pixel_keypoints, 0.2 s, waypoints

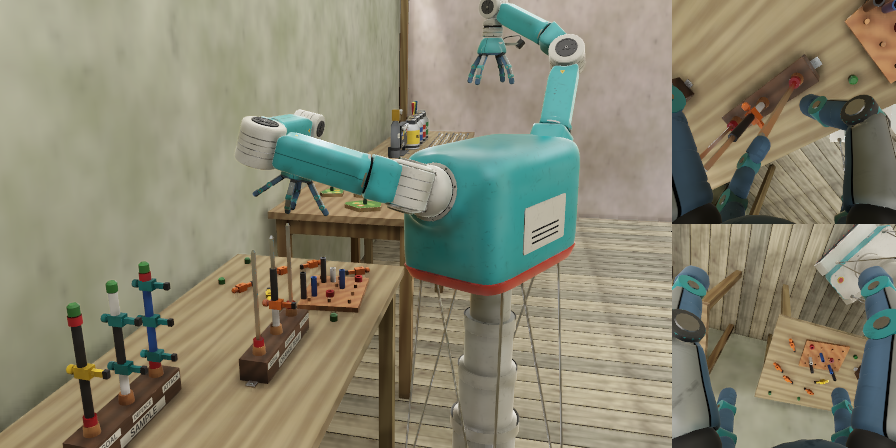R 479 -446 1911, 2 96 28, -70 21 -68, 126, tips 0 -73 123, 72 0 123, 0 72 123, -72 0 123. L -117 -43 1582, -22 95 23, 16 -20 97, 37, tips 0 25 123, 96 0 109, 0 -25 123, -93 0 112. Base. Camera 728, -2 -96 -28

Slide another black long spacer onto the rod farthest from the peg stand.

R654224500 L462421531457484529455491530t500500500i500500500m500501500r498500498 B500500500
